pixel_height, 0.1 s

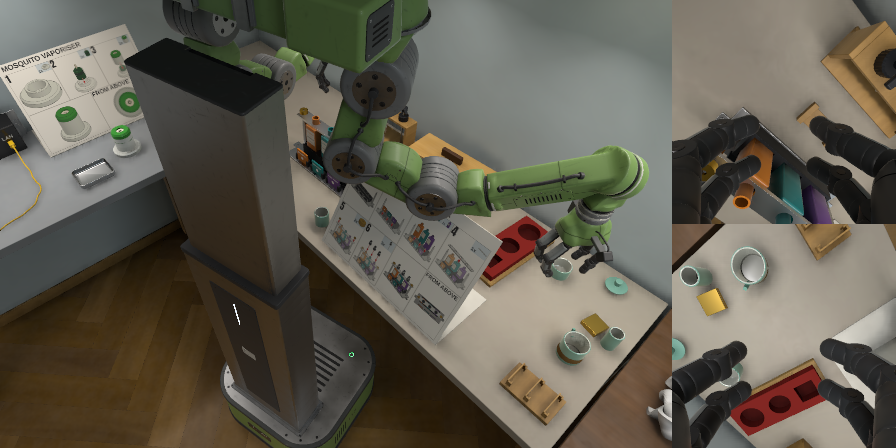R 464 803 600, 0 100 0, -99 0 -11, 56, tips 18 -36 146, 18 36 147, -18 36 147, -18 -36 146. L -7 839 1320, -1 100 0, 100 1 -10, 38, tips 19 27 147, 18 -27 146, -18 -27 147, -18 27 146. Base. Camera 1039, -1 75 66, 100 1 0

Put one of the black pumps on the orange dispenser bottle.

R562262236500500500501t500500500i500500500m500500500r500499500 L350081202500487499501t500500500i500500500m500500500r500500500 B500500500
